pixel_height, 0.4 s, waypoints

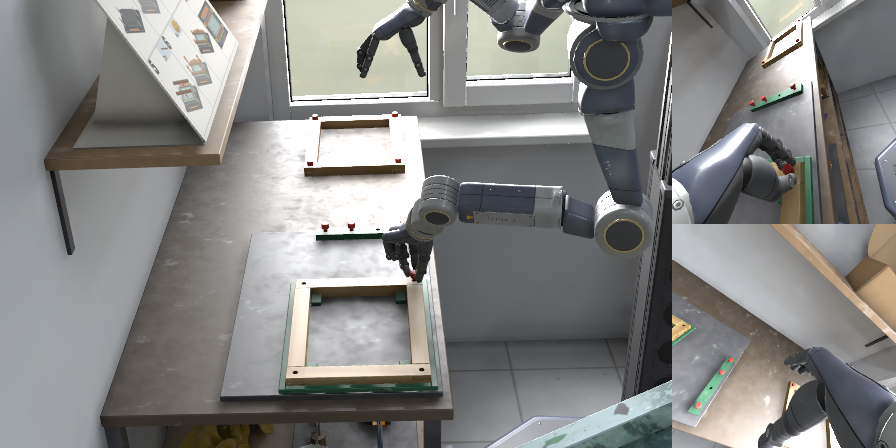R 80 711 1860, 0 100 0, -99 0 12, 96, tips 15 -12 123, 21 106 124, 4 106 125, -13 107 122, -28 104 102. L 101 994 1550, 0 100 0, 45 0 -89, 9, tips 15 -32 125, 25 -55 127, 7 -57 125, -10 -43 56, -22 -42 51. Base. Camera 1049, -2 50 87, 100 5 0

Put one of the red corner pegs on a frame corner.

R391070338500500500500 L411257082500500500522t500509500i499484499m500489500r500502504l501502503 B500500500
